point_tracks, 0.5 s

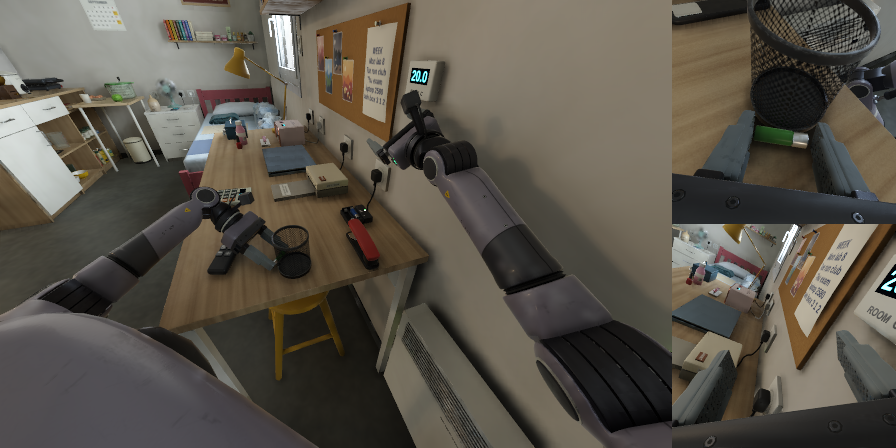R 125 -217 516, -25 -59 77, 76 -61 -22, 94. L -150 79 564, 78 62 13, -33 57 -76, 54. Camera 1170, 0 -80 -60
0: (417.8, 145.1, 0.424)
1: (369.9, 145.4, 0.528)
2: (410.4, 110.3, 0.504)
10: (235.1, 224.9, 0.549)
11: (266.9, 264.9, 0.536)
12: (282.5, 245.0, 0.592)

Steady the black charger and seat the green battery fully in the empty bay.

0: (417.7, 145.1, 0.424)
1: (369.8, 145.5, 0.529)
2: (410.3, 110.4, 0.504)
10: (235.3, 225.6, 0.549)
11: (268.8, 263.3, 0.543)
12: (281.2, 247.3, 0.587)
